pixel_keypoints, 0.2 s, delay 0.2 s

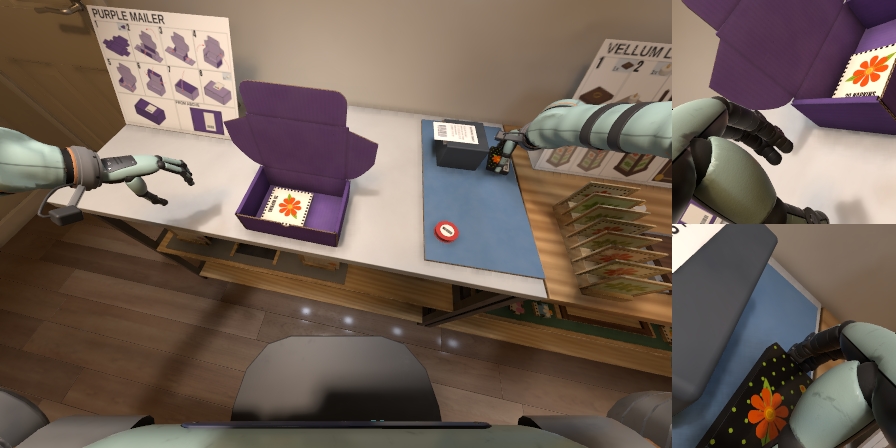R 471 -191 648, 0 50 86, 41 -79 46, 81, tips 13 -14 102, 18 84 105, 3 84 105. L -327 -68 456, 12 39 91, -68 70 -21, 50, tips 12 -8 105, 18 -70 105, 4 -70 105. Base. Head 0 49. Camera 1293, 0 -50 -86

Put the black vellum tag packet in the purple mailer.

R713306391675389410677358409t501522505i499485502m500493500 L279388498326465500353434497t500499500i500500500m500500500 B500500500
